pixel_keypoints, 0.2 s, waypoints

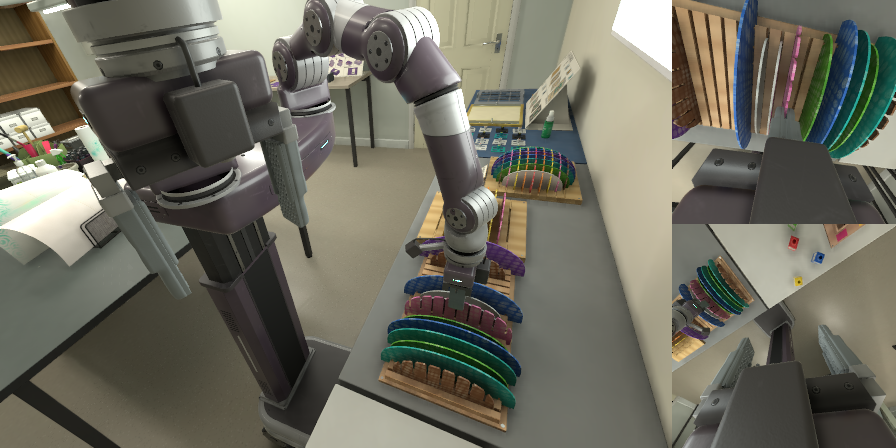R -76 11 240, 13 80 58, -74 47 -48, 94. L 245 156 623, 14 81 58, -44 57 -69, 2. Base. Camera 613, -13 -81 -58

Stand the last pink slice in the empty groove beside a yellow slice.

R335270500 L628518450621595458622585452 B500499500
